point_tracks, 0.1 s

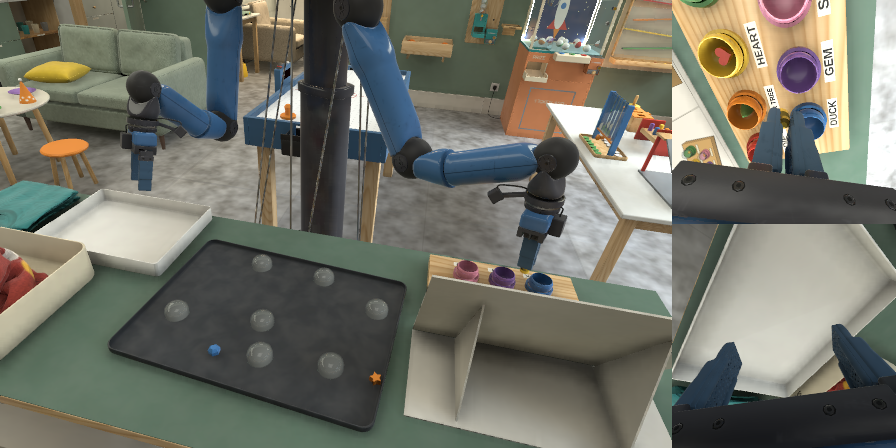R -486 -108 1026, -16 95 28, 55 32 -77, 94. L 395 75 853, 0 87 50, 60 -40 69, 10. Base. Camera 625, 4 -84 -55
0: (141.5, 130.9, 0.993)
1: (135.9, 174.3, 1.070)
2: (144.2, 185.2, 0.982)
10: (540.3, 208.0, 0.793)
11: (528.2, 256.0, 0.863)
12: (524.0, 262.8, 0.842)
base: (0.000, 0.000, 0.000)

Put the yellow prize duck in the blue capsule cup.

10: (560.3, 209.3, 0.801)
11: (543.6, 255.7, 0.874)
12: (541.5, 262.0, 0.855)
